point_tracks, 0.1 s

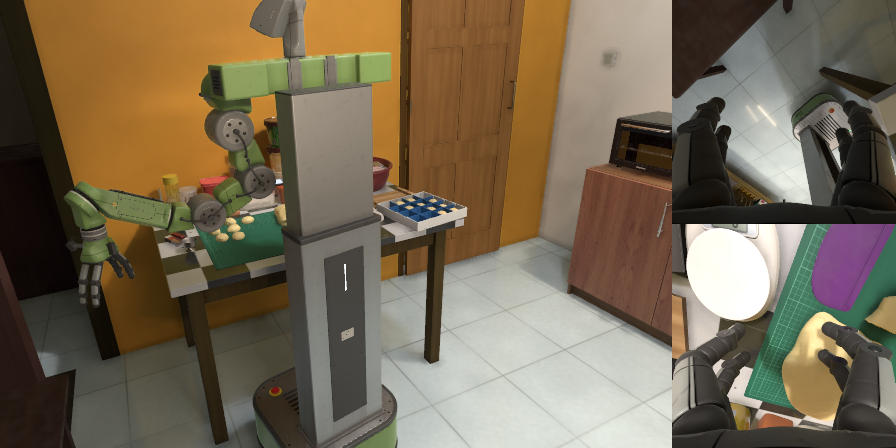R 13 -108 1967, 5 92 39, -66 32 -68, 84, tips 19 -50 147, 18 50 147, -18 50 147, -18 -50 147. L -617 172 1255, 4 92 38, 21 -38 90, 126, tips 18 74 147, 18 -74 147, -18 -74 147, -18 74 147. Base. Camera 754, -4 -92 -39
0: (336.8, 170.4, 1.920)
1: (346.1, 194.2, 2.002)
2: (330.0, 201.2, 1.931)
3: (0.019, -0.050, 0.147)
4: (0.018, 0.050, 0.147)
5: (-0.018, 0.050, 0.147)
6: (-0.018, -0.050, 0.147)
10: (97.2, 246.4, 1.209)
11: (124.4, 273.4, 1.321)
12: (89.1, 300.6, 1.189)
13: (0.018, 0.074, 0.147)
14: (0.018, -0.074, 0.147)
15: (-0.018, -0.074, 0.147)
16: (-0.018, 0.074, 0.147)
base: (0.000, 0.000, 0.000)

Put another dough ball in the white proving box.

0: (321.3, 172.2, 1.910)
1: (330.5, 196.1, 1.993)
2: (314.8, 203.2, 1.918)
6: (-0.018, -0.051, 0.147)
